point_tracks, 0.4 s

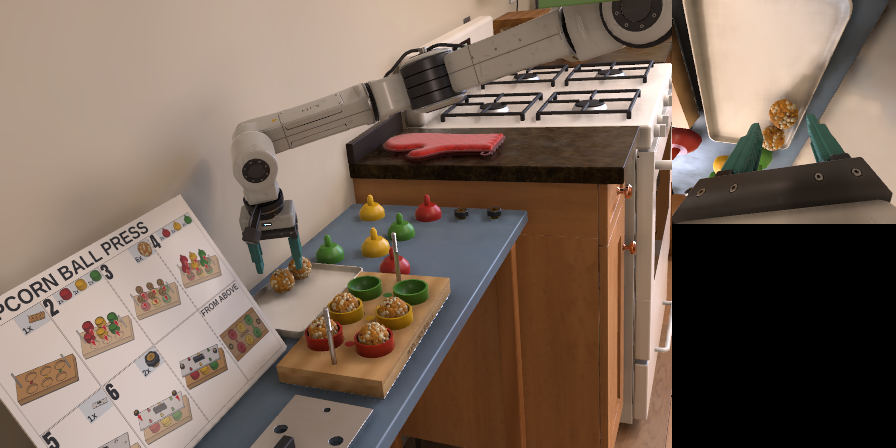R -106 71 1330, 14 79 59, -99 12 8, 62. Base. Camera 598, -14 -92 -36
0: (265.2, 209.3, 1.259)
1: (299.7, 258.9, 1.327)
2: (256.5, 263.8, 1.333)
base: (0.000, 0.000, 0.000)

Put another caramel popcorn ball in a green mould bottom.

0: (267.9, 224.5, 1.269)
1: (300.6, 273.2, 1.337)
2: (260.1, 277.7, 1.343)
